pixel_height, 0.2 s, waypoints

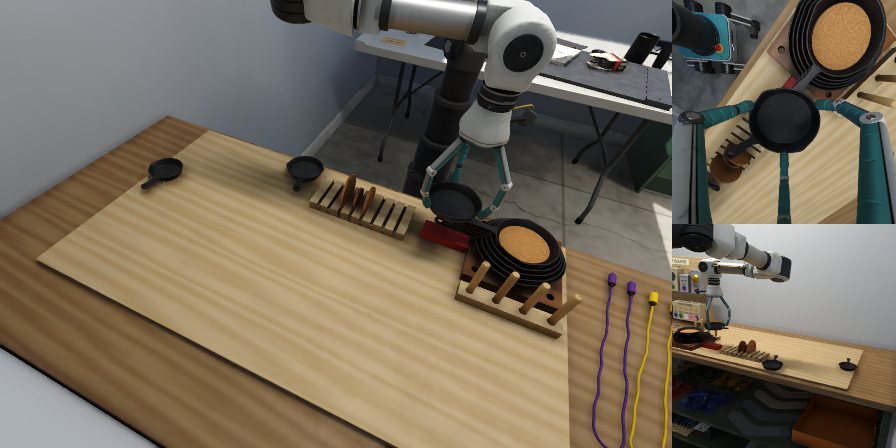R 263 454 502, 0 100 0, -24 0 -97, 104, tips 0 -58 200, 52 30 200, -50 29 199. Base. Camera 596, 4 73 68, 100 -6 0

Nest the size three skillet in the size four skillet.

R516216141499472500485t500510500i486492500m513491499
